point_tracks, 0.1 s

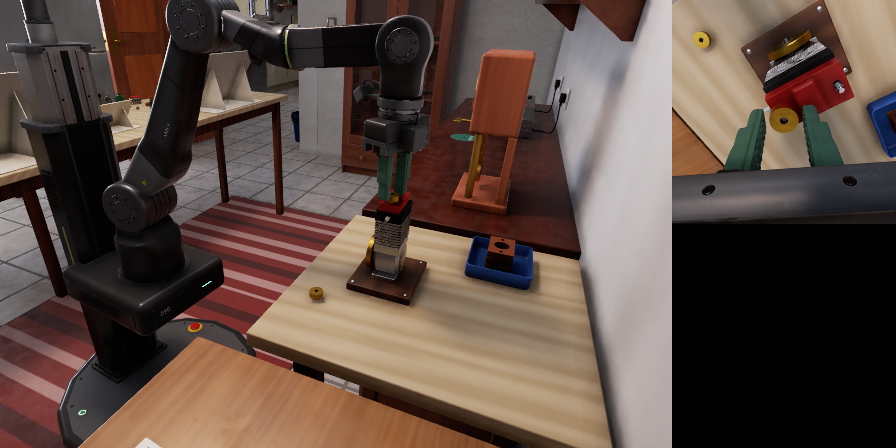R 95 -58 690, -2 89 45, 74 -29 61, 31. Base. Camera 448, 2 -89 -45
0: (397.8, 116.5, 0.637)
1: (381.3, 192.3, 0.675)
2: (401.1, 185.2, 0.706)
base: (0.000, 0.000, 0.000)

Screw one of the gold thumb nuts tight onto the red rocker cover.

0: (398.2, 116.7, 0.637)
1: (382.8, 192.0, 0.677)
2: (399.9, 185.8, 0.704)
